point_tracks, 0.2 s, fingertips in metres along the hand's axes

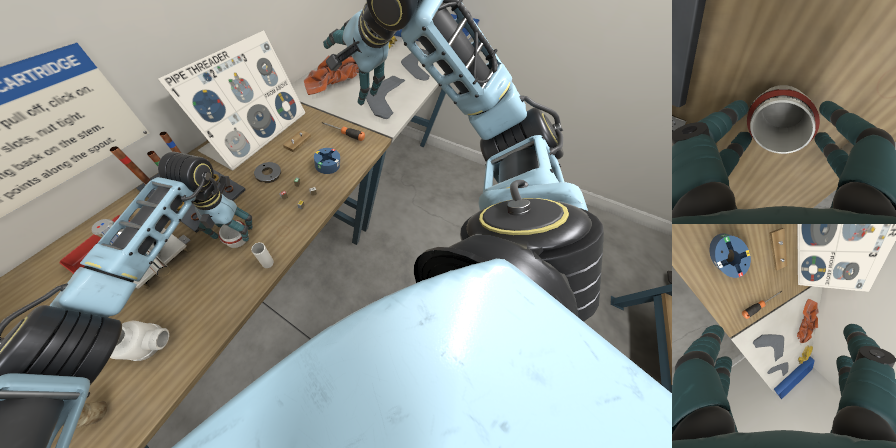R 35 -343 492, -21 -19 96, -58 -77 -28, 112, tips 19 -66 131, 19 66 131, -19 66 131, -19 -66 131. L -286 18 616, 0 53 85, 100 8 -4, 68, tips 19 42 131, 19 -43 131, -19 -43 131, -19 42 131. Base. Head -36 58. Camera 1423, 0 -53 -85
0: (370.9, 32.9, 0.377)
1: (367.1, 94.5, 0.511)
2: (333.6, 36.7, 0.473)
3 thumb: (0.019, -0.066, 0.131)
4 index: (0.019, 0.066, 0.131)
5 middle: (-0.019, 0.066, 0.131)
6 ring: (-0.019, -0.066, 0.131)
10: (210.8, 203.0, 0.514)
11: (246.7, 230.8, 0.614)
12: (215.5, 228.3, 0.618)
13 thumb: (0.019, 0.042, 0.131)
14 index: (0.019, -0.043, 0.131)
15 middle: (-0.019, -0.043, 0.131)
16 ring: (-0.019, 0.042, 0.131)
base: (0.000, 0.000, 0.000)
head: (-0.632, 1.004)

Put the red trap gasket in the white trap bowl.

0: (370.7, 33.1, 0.377)
1: (367.1, 94.6, 0.511)
2: (333.5, 36.8, 0.474)
10: (210.6, 203.0, 0.515)
11: (248.2, 230.9, 0.614)
12: (213.8, 228.2, 0.618)
13 thumb: (0.019, 0.046, 0.131)
14 index: (0.019, -0.046, 0.131)
15 middle: (-0.019, -0.047, 0.131)
16 ring: (-0.019, 0.046, 0.131)
